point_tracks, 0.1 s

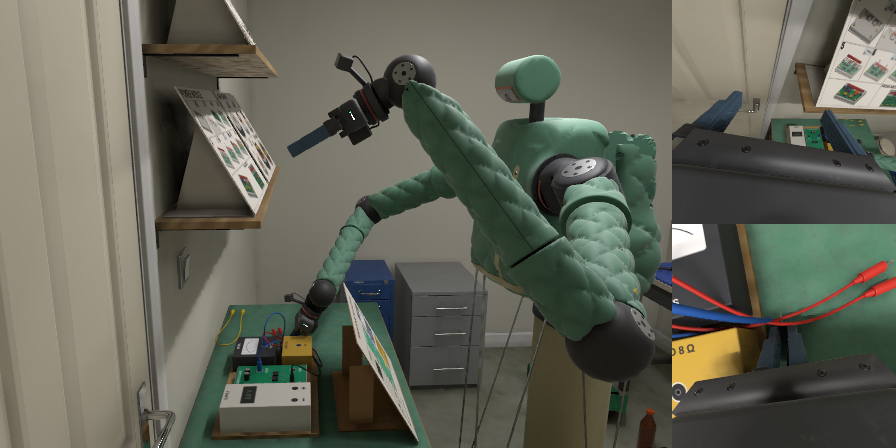R -156 398 1758, -54 83 16, -6 -22 97, 12. L -56 -139 931, -85 45 26, 15 -26 95, 110. Base. Camera 793, 0 -98 -22
0: (307.1, 314.2, 1.739)
1: (287.8, 345.5, 1.742)
2: (288.1, 341.2, 1.773)
10: (362.1, 108.5, 0.900)
11: (310.0, 139.4, 0.993)
12: (294.5, 148.1, 0.869)
base: (0.000, 0.000, 0.000)

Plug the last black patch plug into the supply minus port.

0: (310.3, 312.2, 1.741)
1: (291.2, 342.7, 1.751)
2: (291.3, 340.1, 1.770)
10: (361.7, 108.5, 0.900)
11: (309.8, 139.5, 0.993)
12: (294.2, 148.2, 0.869)
base: (0.000, 0.000, -0.001)
